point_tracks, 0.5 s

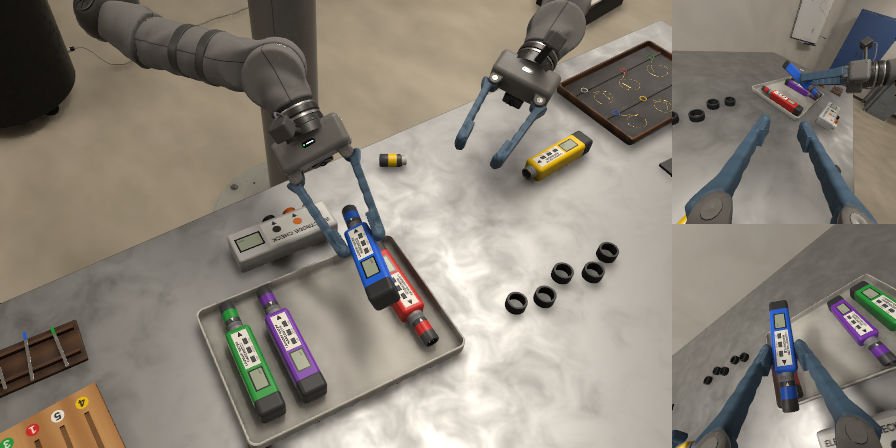R 31 19 822, 45 89 -6, -88 46 11, 34. L 218 -115 936, -54 79 -27, -84 -50 21, 44. Camera 1566, 0 -62 -78
0: (317.3, 157.2, 0.830)
1: (376.4, 228.3, 0.819)
2: (340.4, 246.7, 0.825)
10: (517.2, 87.6, 0.969)
11: (461.4, 136.2, 0.943)
12: (499.5, 156.6, 0.930)

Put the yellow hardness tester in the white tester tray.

0: (285.2, 190.9, 0.800)
1: (324.6, 274.1, 0.817)
2: (310.4, 280.1, 0.812)
10: (604.5, 80.8, 0.979)
11: (534.4, 126.1, 1.008)
12: (565.3, 148.8, 0.976)
